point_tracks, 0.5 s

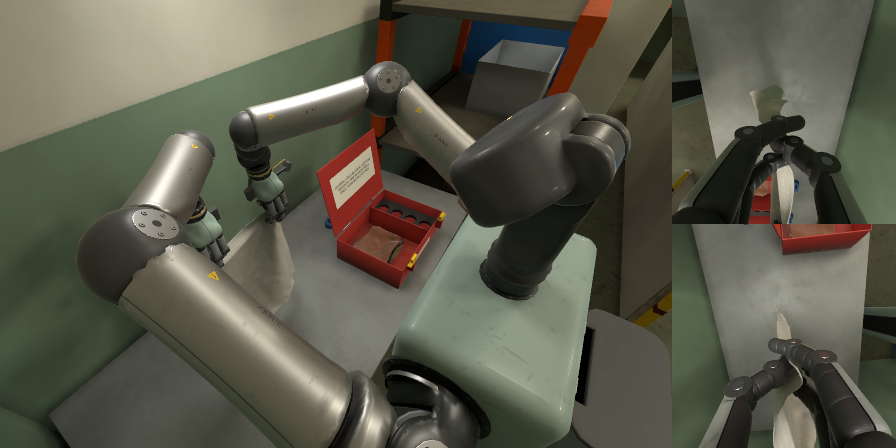R -174 -27 876, 8 66 74, 81 39 -43, 0, tips 0 2 142, 23 -7 143, 0 15 150, -23 -3 143. L -298 87 753, 1 73 68, -81 -40 43, 0, tips 0 -7 140, 23 12 140, 0 -17 152, -23 6 140. Base. Camera 1016, -1 -73 -69
0: (261.9, 180.6, 0.787)
1: (270.2, 212.1, 0.880)
2: (275.4, 214.8, 0.872)
3: (0.000, 0.002, 0.142)
4: (0.023, -0.007, 0.143)
5: (0.000, 0.015, 0.150)
6: (-0.023, -0.003, 0.143)
10: (195.5, 222.9, 0.671)
11: (208.4, 257.4, 0.757)
12: (213.7, 261.1, 0.749)
13: (0.000, -0.007, 0.140)
14: (0.023, 0.012, 0.140)
15: (0.000, -0.017, 0.152)
16: (-0.023, 0.006, 0.140)
base: (0.000, 0.000, 0.000)

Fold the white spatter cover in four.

0: (258.7, 184.3, 0.813)
1: (264.0, 214.0, 0.908)
2: (269.1, 217.0, 0.900)
3: (0.000, 0.012, 0.137)
5: (0.000, -0.002, 0.143)
6: (-0.023, -0.004, 0.143)
10: (193.2, 228.0, 0.693)
11: (204.7, 259.1, 0.783)
12: (209.9, 263.0, 0.775)
13: (0.000, -0.020, 0.130)
14: (0.023, 0.013, 0.140)
15: (0.000, 0.014, 0.138)
16: (-0.023, 0.007, 0.140)
